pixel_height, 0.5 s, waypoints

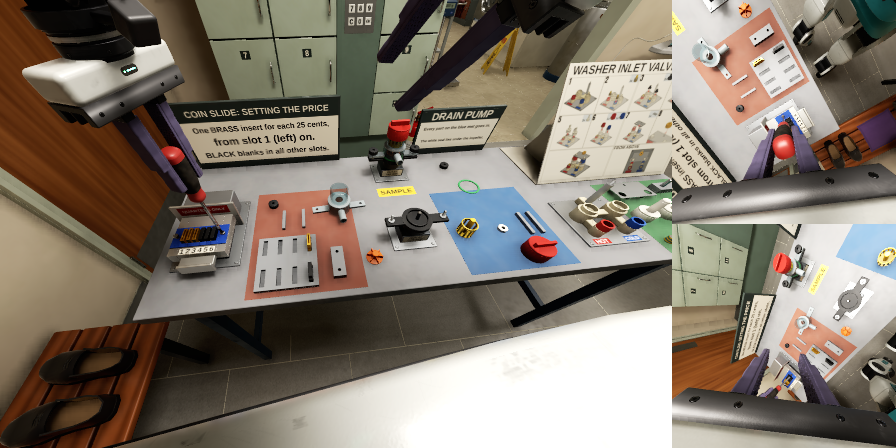R 77 102 309, -42 80 42, 33 57 -75, 54. L -246 237 286, 0 100 0, -28 0 -96, 29. Base. Head -13 52. Camera 452, 0 78 62, 100 0 0

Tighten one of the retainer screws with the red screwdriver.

R398076349500500500500 L185175215501364499471 B500500500
